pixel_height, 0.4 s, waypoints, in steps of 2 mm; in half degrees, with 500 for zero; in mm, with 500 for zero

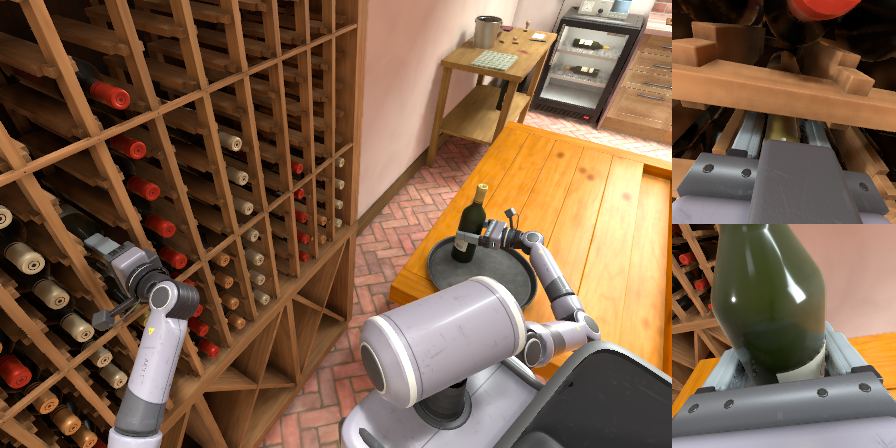R 432 870 970, -83 17 53, 54 0 84, 79. L -439 526 517, -84 1 55, 0 100 -1, 44. Camera 1781, 0 66 75, 100 0 0

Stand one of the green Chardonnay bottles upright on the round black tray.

R464227455500500500482 L100251628500500500500
